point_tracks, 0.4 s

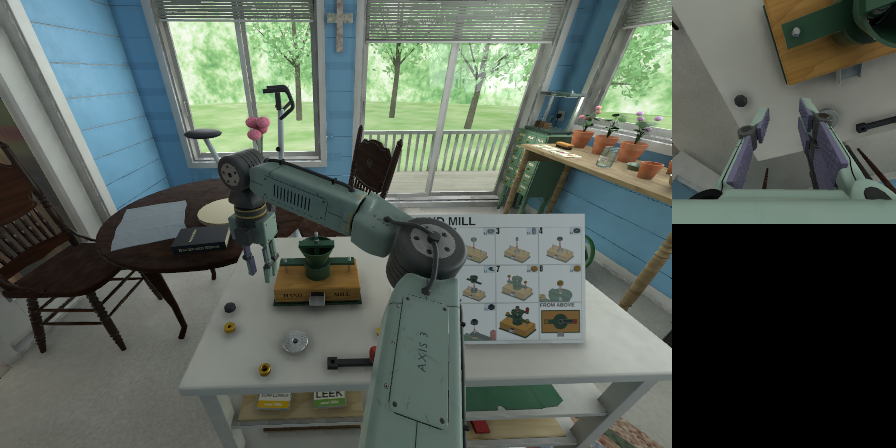R -177 108 629, 0 86 50, 96 14 -23, 38. Base. Camera 551, 0 -87 -50
0: (252.7, 224.9, 0.568)
1: (249.7, 266.1, 0.635)
2: (271.4, 270.5, 0.622)
base: (0.000, 0.000, 0.000)

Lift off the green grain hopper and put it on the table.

0: (292.0, 190.7, 0.591)
1: (291.2, 230.7, 0.672)
2: (301.6, 241.3, 0.630)
